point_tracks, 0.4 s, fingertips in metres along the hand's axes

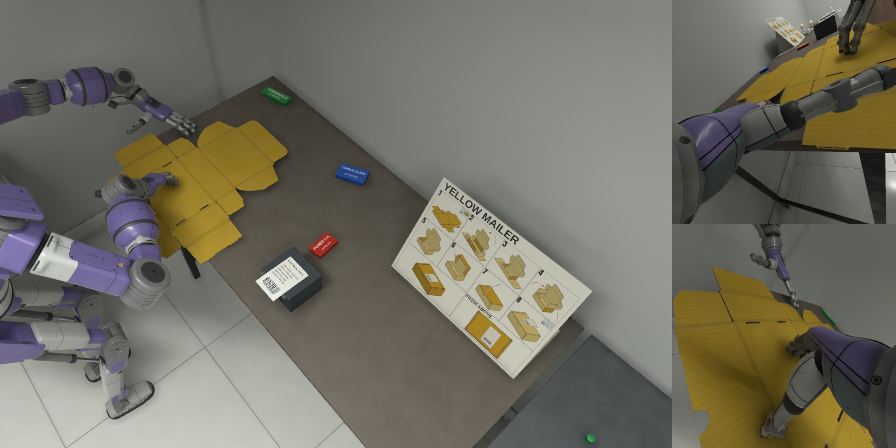R -531 -74 1553, 10 52 85, 24 -84 49, 96, tips 14 -17 120, 21 110 122, 4 110 123, -13 111 120. L -576 -303 1765, 14 71 69, -94 -12 32, 96, tips 122 -3 32, 27 -143 97, 4 -153 102, -18 -145 98. Base. Camera 2026, 0 -59 -81
0: (143.0, 174.7, 1.451)
1: (151.6, 214.4, 1.524)
2: (167.3, 183.1, 1.581)
3 thumb: (0.014, -0.017, 0.120)
4 index: (0.021, 0.110, 0.122)
5 middle: (0.004, 0.110, 0.123)
6 ring: (-0.013, 0.111, 0.120)
10: (153.8, 104.4, 1.682)
11: (153.3, 133.7, 1.783)
12: (181.6, 135.9, 1.746)
13 thumb: (0.122, -0.003, 0.032)
14 index: (0.027, -0.143, 0.097)
15 middle: (0.004, -0.153, 0.102)
16 ring: (-0.018, -0.145, 0.098)
base: (0.000, 0.000, 0.000)

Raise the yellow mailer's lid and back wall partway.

0: (136.7, 181.4, 1.450)
1: (153.4, 216.7, 1.536)
2: (165.8, 184.1, 1.576)
3 thumb: (0.015, 0.001, 0.125)
4 index: (0.021, 0.099, 0.125)
5 middle: (0.004, 0.106, 0.124)
6 ring: (-0.013, 0.111, 0.119)
10: (153.8, 104.3, 1.683)
11: (153.2, 133.5, 1.784)
12: (181.5, 135.7, 1.748)
13 thumb: (0.122, -0.001, 0.031)
16 ring: (-0.017, -0.144, 0.098)
